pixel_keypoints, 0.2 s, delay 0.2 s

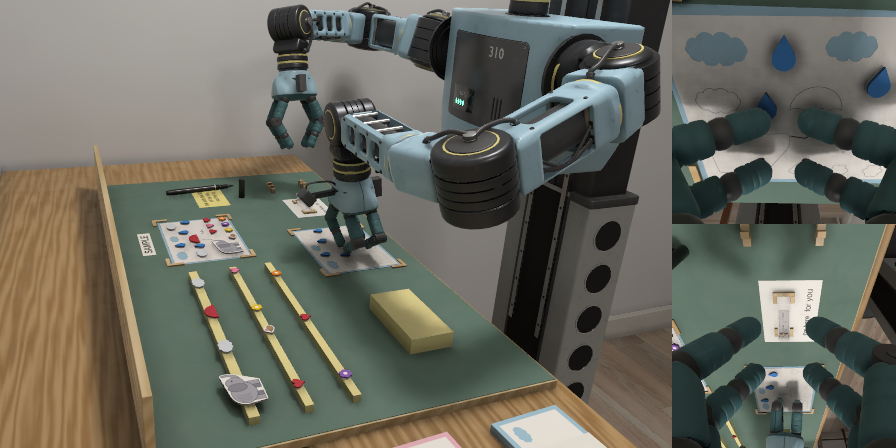R -76 -162 1248, 5 99 14, 93 -10 37, 28, tips 19 -22 131, 19 22 131, -19 22 131, -19 -22 131. L 31 45 1060, 4 91 41, -39 -36 84, 14, tips 19 15 110, 19 -15 108, -19 -15 109, -19 15 109. Base. Camera 451, 5 -93 -37

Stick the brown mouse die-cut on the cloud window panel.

R457282500t500500500i500500500m500500500r500500500 L500427429496528435510542431t500500500i500500500m500500500r500499500 B500500500
